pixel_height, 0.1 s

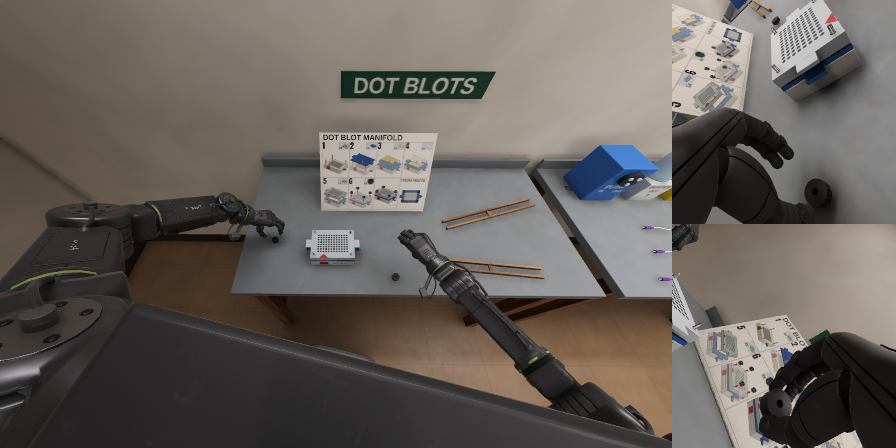R 219 625 350, -17 68 71, -56 -66 50, 17, tips 13 23 104, 20 53 105, 5 53 105, -9 36 47, -18 35 43. L -229 690 418, 0 100 0, -95 0 -33, 41, tips 13 -12 105, 20 -66 106, 5 -66 105, -8 -33 55, -18 -33 50. Base. Camera 749, 0 83 55, 100 0 0

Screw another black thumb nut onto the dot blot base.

R404240124500500500485t501511497i499492497m500497498r500500500l500499500 L272233055500500500501t500500500i500500500m500500500r500500499l500500501 B500500500
